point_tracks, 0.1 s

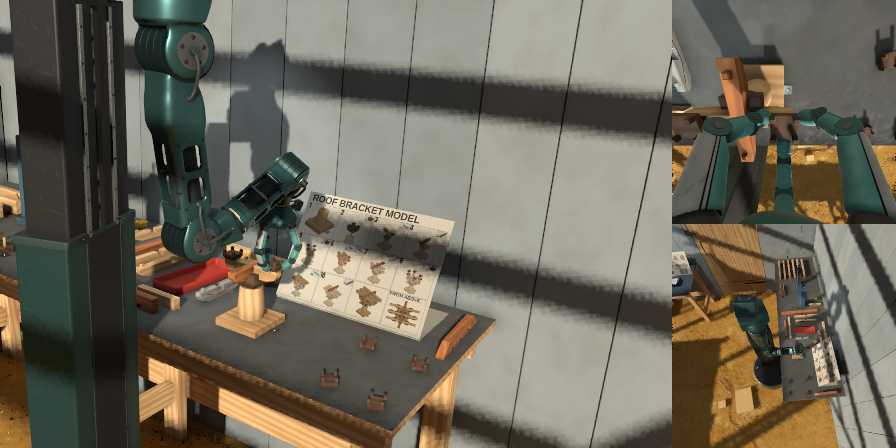R -145 89 1488, -6 95 29, 48 28 -83, 35, tips 0 -26 153, 23 14 153, -21 12 152. Base. Camera 696, 7 -96 -29
0: (274.2, 211.7, 1.454)
1: (267.7, 257.7, 1.511)
2: (277.1, 265.6, 1.466)
3: (0.000, -0.026, 0.153)
4: (0.023, 0.014, 0.153)
5: (-0.021, 0.012, 0.152)
base: (0.000, 0.000, 0.000)

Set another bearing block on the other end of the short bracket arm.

0: (274.2, 211.7, 1.453)
1: (267.9, 257.8, 1.510)
2: (276.9, 265.3, 1.467)
3: (0.000, -0.026, 0.152)
4: (0.023, 0.013, 0.152)
